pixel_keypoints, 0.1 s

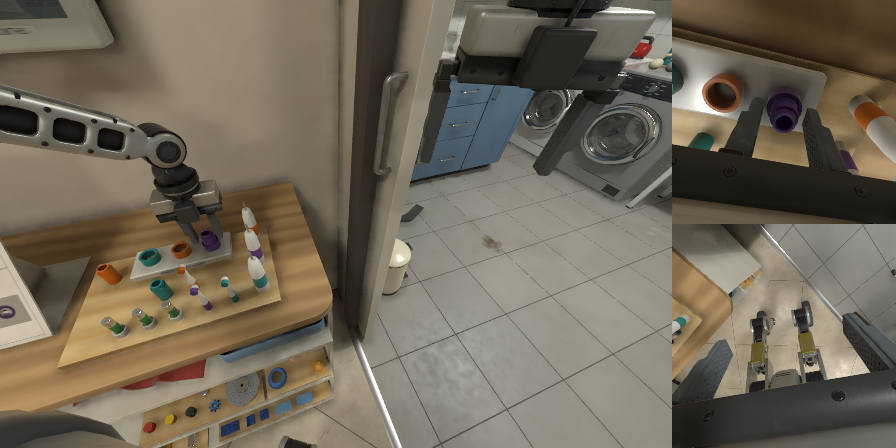R 162 -75 269, 0 71 70, 98 15 -15, 110. L -284 24 543, 0 71 70, 94 -23 23, 40. Base. Camera 1303, 0 -71 -70

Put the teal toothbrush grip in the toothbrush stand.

R714179499 L338433453380499461349510460 B500500500
